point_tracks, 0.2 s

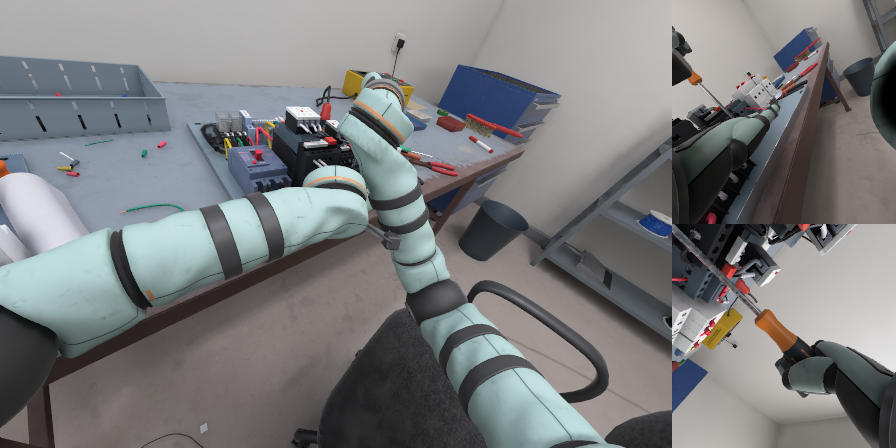R 114 -240 442, 74 -35 58, -60 -73 33, 0, tips 31 65 77, 15 33 53, 5 34 54. L 40 3 486, 2 57 82, -27 79 -54, 25, tips 47 -87 63, 22 -121 81, 3 -129 86. Base. Head -28 15. Camera 317, 24 -72 -65
0: (351.8, 92.3, 0.373)
1: (402.4, 92.4, 0.439)
2: (394.7, 86.2, 0.445)
3: (0.031, 0.065, 0.077)
4: (0.015, 0.033, 0.053)
5: (0.005, 0.034, 0.054)
10: (358.9, 181.5, 0.387)
11: (352.6, 233.9, 0.474)
12: (357.8, 215.7, 0.498)
13: (0.047, -0.087, 0.063)
14: (0.022, -0.121, 0.081)
15: (0.003, -0.129, 0.086)
base: (0.000, 0.000, 0.000)
head: (-0.490, 0.262)

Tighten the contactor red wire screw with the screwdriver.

0: (351.3, 93.8, 0.376)
1: (402.1, 92.4, 0.440)
2: (394.4, 86.3, 0.447)
3: (0.029, 0.069, 0.073)
4: (0.016, 0.038, 0.046)
5: (0.006, 0.038, 0.049)
10: (358.6, 181.6, 0.389)
11: (352.4, 233.8, 0.475)
12: (357.6, 215.7, 0.500)
14: (0.022, -0.120, 0.081)
head: (-0.489, 0.264)
